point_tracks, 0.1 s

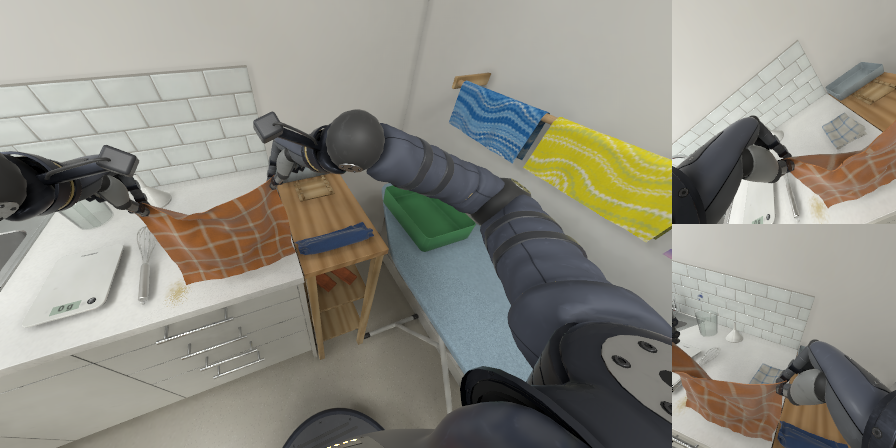R -124 -84 459, -53 54 65, -33 -84 43, 0, tips 12 41 125, 17 50 125, 6 45 63, -10 43 56, -22 41 51. L -336 -32 407, -5 47 88, 33 84 -43, 0, tips 15 -38 125, 17 -51 126, 6 -45 63, -10 -43 56, -22 -41 51. Base. Head -20 46. Camera 1493, 0 -70 -72
0: (297.0, 130.3, 0.380)
1: (272.3, 183.6, 0.454)
2: (270.1, 175.8, 0.463)
3: (0.012, 0.041, 0.125)
4: (0.017, 0.050, 0.125)
5: (0.006, 0.045, 0.063)
6: (-0.010, 0.043, 0.056)
7: (-0.022, 0.041, 0.051)
10: (77.3, 153.6, 0.301)
11: (140.7, 209.2, 0.402)
12: (141.1, 199.9, 0.411)
13: (0.015, -0.038, 0.125)
14: (0.017, -0.051, 0.126)
15: (0.006, -0.045, 0.063)
16: (-0.010, -0.043, 0.056)
17: (-0.022, -0.041, 0.051)
base: (0.000, 0.000, 0.000)
head: (-0.350, 0.797)

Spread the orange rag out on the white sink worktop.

0: (300.0, 136.9, 0.377)
1: (275.3, 191.1, 0.449)
2: (273.1, 183.3, 0.459)
3: (0.017, 0.066, 0.114)
4: (0.022, 0.026, 0.114)
6: (-0.010, 0.042, 0.056)
7: (-0.021, 0.041, 0.051)
10: (73.3, 163.5, 0.296)
11: (140.2, 218.8, 0.396)
12: (140.9, 209.4, 0.405)
13: (0.018, -0.065, 0.114)
14: (0.022, -0.027, 0.114)
15: (0.006, -0.044, 0.063)
17: (-0.021, -0.041, 0.051)
